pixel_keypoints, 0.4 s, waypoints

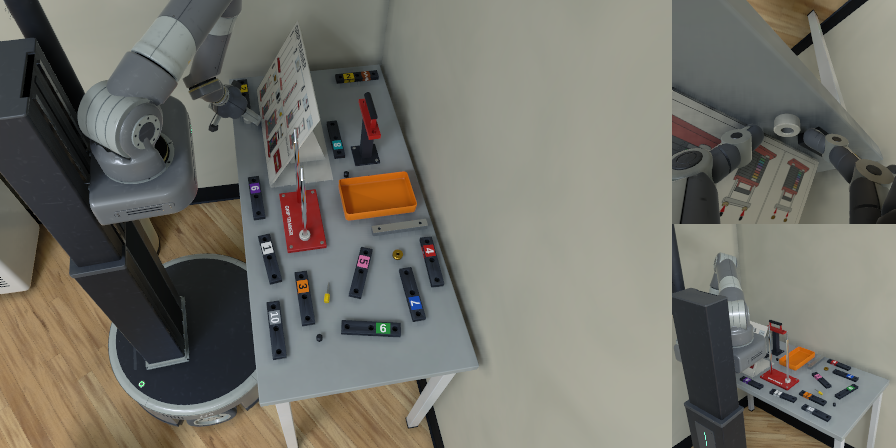R -286 -350 1666, 28 12 95, -82 -49 30, 43, tips 0 -34 176, 30 125 157, 0 32 178, -30 122 160. Base. Camera 1981, 3 -55 -84

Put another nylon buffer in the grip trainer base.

R394320503417344504405334502t500500500i500500500m500500500r500504496 B500500500
